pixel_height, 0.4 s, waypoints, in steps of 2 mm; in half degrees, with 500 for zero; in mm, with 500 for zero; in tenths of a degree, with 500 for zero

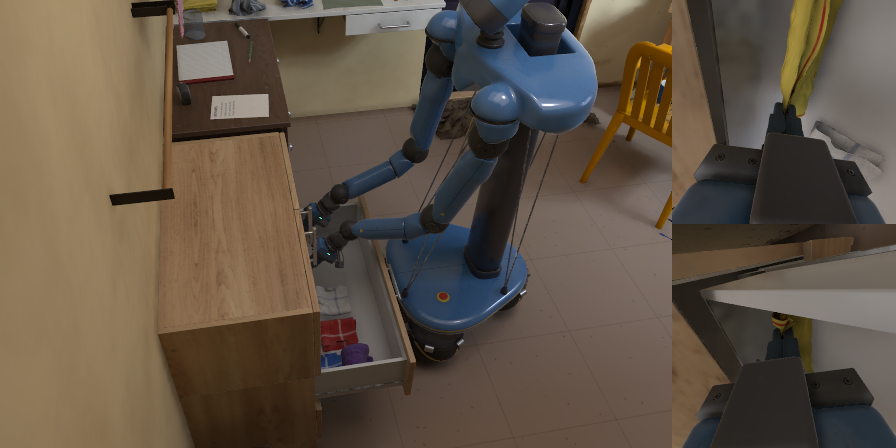R -122 1717 1688, -67 73 -12, 72 68 13, 4. L -89 1716 1502, -68 73 -12, 71 69 12, 5. Base. Camera 2124, 1 71 71, 100 -1 0

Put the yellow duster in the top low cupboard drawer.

R313235182504501480496 L320271183504500480502 B500500500
